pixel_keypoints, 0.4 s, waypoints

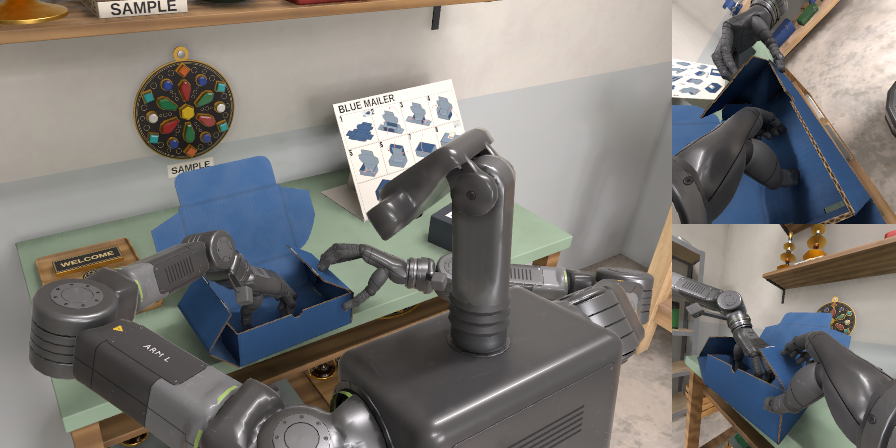R 0 115 1155, -84 53 9, -53 -85 4, 73, tips 17 2 125, 21 88 126, 4 92 125, -13 86 121, -28 88 110. L -131 188 1159, -7 82 56, -85 25 -47, 62, tips 14 -10 124, 20 -86 125, 4 -89 125, -13 -90 121, -27 -92 108. Base. Camera 1569, 4 -86 -51

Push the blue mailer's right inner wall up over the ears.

R550540503509618503485561502t498507500i500499500m500497500l500500500 L428549486425628499434622474t505452486i500528496m500521497r500513500l500513501 B500500500
